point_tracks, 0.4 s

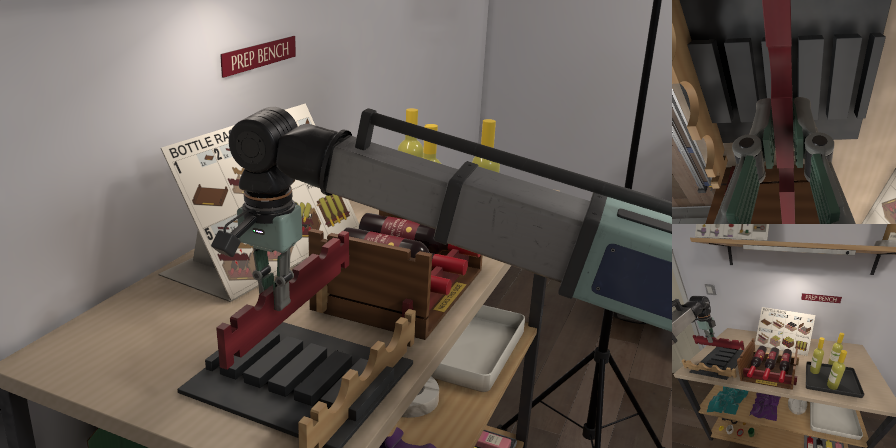R -86 100 1036, 2 91 41, -87 -19 45, 11. Camera 642, 0 -93 -38
0: (268.5, 215.9, 0.986)
1: (282.9, 297.3, 1.028)
2: (264.2, 292.2, 1.043)

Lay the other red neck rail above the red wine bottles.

0: (314.5, 157.1, 1.000)
1: (325.4, 237.8, 1.048)
2: (312.9, 235.1, 1.057)
